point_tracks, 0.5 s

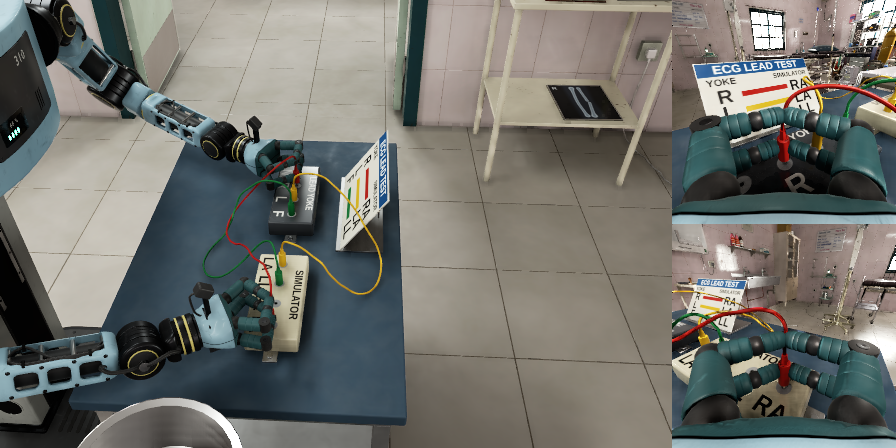R -92 127 975, 91 -28 32, 42 57 -70, 0, tips 19 -5 108, 19 7 108, -19 11 107, -19 -11 107. L -71 -112 1258, 84 33 -42, -53 57 -62, 0, tips 19 5 108, 19 -6 108, -19 -11 107, -19 11 107. Base. Camera 806, 0 -76 -64
0: (205.0, 326.6, 0.936)
1: (275.6, 297.8, 0.982)
2: (280.0, 306.1, 0.968)
3: (0.019, -0.005, 0.108)
4: (0.019, 0.007, 0.108)
5: (-0.019, 0.011, 0.107)
6: (-0.019, -0.011, 0.107)
10: (255.0, 152.7, 1.309)
11: (297.9, 171.6, 1.252)
12: (303.4, 166.6, 1.265)
13: (0.019, 0.005, 0.108)
14: (0.019, -0.006, 0.108)
15: (-0.019, -0.011, 0.107)
16: (-0.019, 0.011, 0.107)
base: (0.000, 0.000, 0.000)

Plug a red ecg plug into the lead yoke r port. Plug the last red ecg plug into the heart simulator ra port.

0: (206.8, 335.0, 0.950)
1: (276.3, 306.2, 0.995)
2: (280.8, 314.6, 0.981)
3: (0.019, 0.005, 0.099)
4: (0.019, -0.009, 0.095)
5: (-0.019, -0.003, 0.095)
6: (-0.019, 0.004, 0.095)
10: (255.5, 160.6, 1.322)
11: (297.9, 179.8, 1.265)
12: (303.5, 174.6, 1.278)
13: (0.019, -0.005, 0.099)
14: (0.019, 0.009, 0.093)
15: (-0.019, 0.004, 0.095)
16: (-0.019, -0.004, 0.095)
